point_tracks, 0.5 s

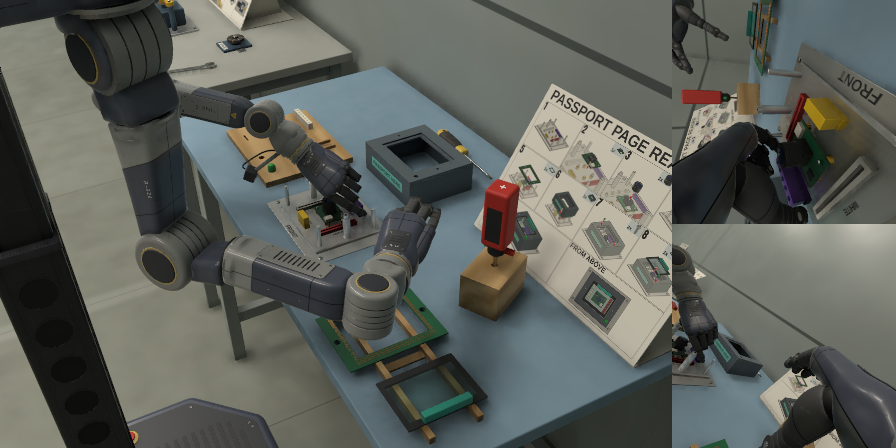R 108 35 1125, 27 21 94, 21 -96 16, 96, tips 15 -12 123, 21 106 124, 4 106 125, -13 107 122, -28 104 102. L 31 -47 1442, 62 41 67, -44 -53 73, 48, tips 15 -4 124, 15 -90 125, 6 -44 74, -10 -40 66, -22 -40 58. Base. Camera 845, -6 -81 -59
0: (389.0, 229.6, 1.012)
1: (396.5, 281.3, 1.116)
2: (411.1, 209.5, 1.134)
3: (0.015, -0.012, 0.123)
4: (0.021, 0.106, 0.124)
5: (0.004, 0.106, 0.125)
6: (-0.013, 0.107, 0.122)
7: (-0.028, 0.104, 0.102)
10: (311.9, 172.2, 1.362)
11: (342.7, 191.2, 1.467)
12: (358.0, 208.2, 1.417)
13: (0.015, -0.004, 0.124)
14: (0.015, -0.090, 0.125)
15: (0.006, -0.044, 0.074)
16: (-0.010, -0.040, 0.066)
17: (-0.022, -0.040, 0.058)
base: (0.000, 0.000, 0.000)

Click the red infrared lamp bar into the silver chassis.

0: (389.0, 229.5, 1.012)
1: (396.6, 281.2, 1.116)
2: (411.1, 209.4, 1.134)
10: (309.7, 158.3, 1.349)
11: (339.6, 177.1, 1.458)
12: (357.7, 196.7, 1.400)
13: (0.016, 0.004, 0.124)
14: (0.015, -0.098, 0.125)
15: (0.006, -0.043, 0.073)
17: (-0.021, -0.039, 0.060)
